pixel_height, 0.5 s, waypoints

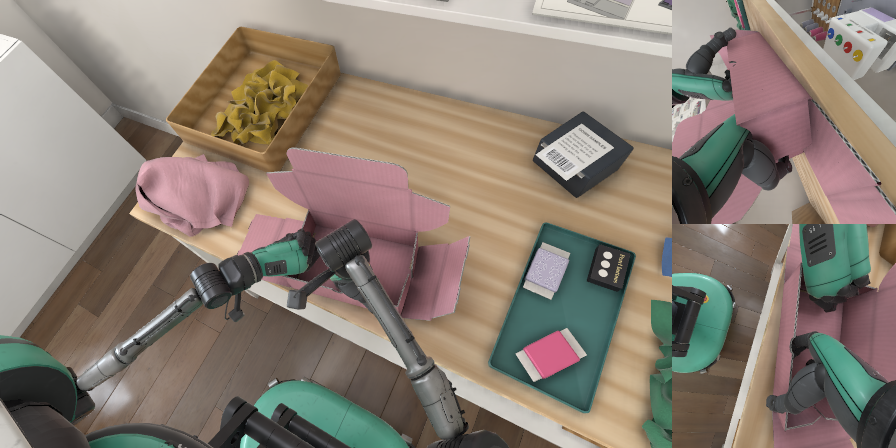R -88 738 207, 37 84 -40, -56 54 62, 65, tips 15 6 125, 24 86 126, 7 87 126, -10 40 66, -21 39 59. L -209 739 354, 21 47 86, -96 -5 26, 0, tips 16 -39 107, 19 -53 107, 6 -45 62, -10 -43 56, -22 -42 51. Base. Camera 776, -17 88 45, 98 19 0

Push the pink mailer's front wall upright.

R364294098509499511504t500500500i500508500m499500500r500500500l500501500 L305237030504500499500t505478484i504518487r500500500l500500500 B500500500
